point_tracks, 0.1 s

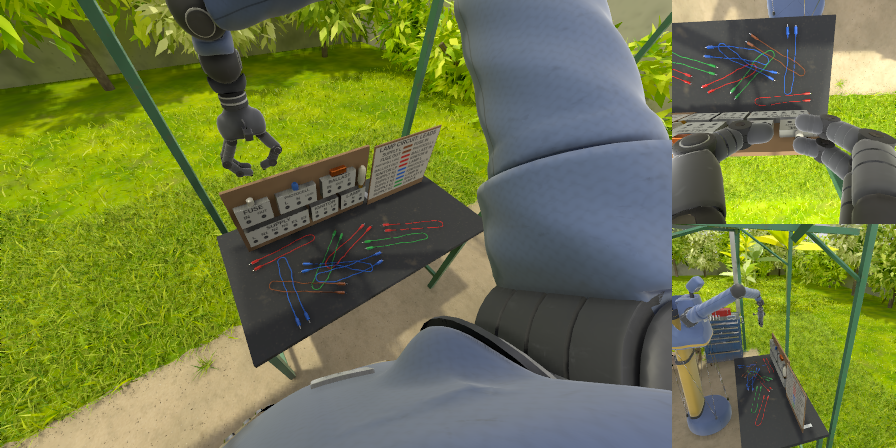R -230 -158 653, 1 65 76, -91 32 -26, 24, tips 0 -24 158, 15 22 160, -15 22 160. Base. Head -23 49. Camera 913, 0 -65 -76
0: (242.8, 128.9, 0.562)
1: (263.6, 166.9, 0.659)
2: (248.5, 170.7, 0.648)
3: (0.000, -0.024, 0.158)
4: (0.015, 0.022, 0.160)
5: (-0.015, 0.022, 0.160)
base: (0.000, 0.000, 0.000)
head: (-0.407, 0.851)

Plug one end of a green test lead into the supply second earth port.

0: (261.2, 134.3, 0.574)
1: (279.4, 170.5, 0.671)
2: (264.8, 174.6, 0.660)
4: (0.015, 0.023, 0.160)
5: (-0.015, 0.023, 0.160)
